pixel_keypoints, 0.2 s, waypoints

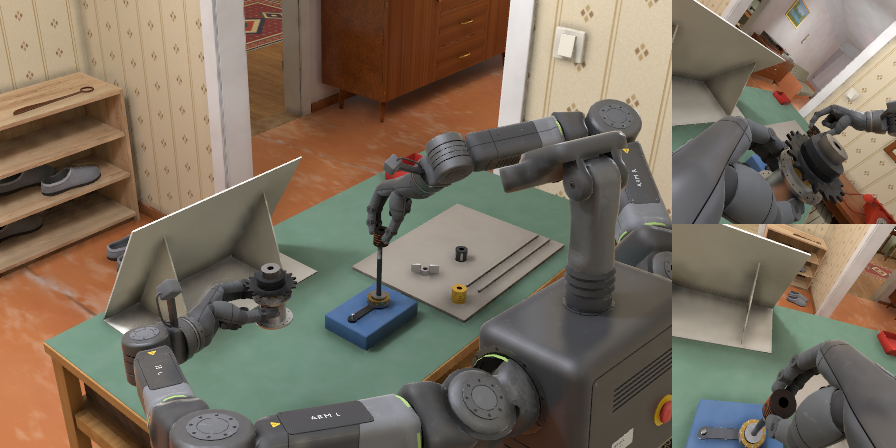R 87 16 1589, -24 90 36, -47 -44 77, 21, tips 15 30 124, 24 65 125, 6 67 125, -10 41 57, -22 41 51. L -109 127 1342, 95 0 30, 26 48 -84, 34, tips 15 -23 124, 23 -71 126, 4 -71 125, -10 -43 56, -22 -42 51. Base. Camera 991, 0 -87 -49

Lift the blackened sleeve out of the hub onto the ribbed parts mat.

R568400510553490514547481507t501516495i499493498m500491497r500500500l500501499 L357619500434626504429606495t506463485i499520495m500517494r500500500l501500500 B500500500
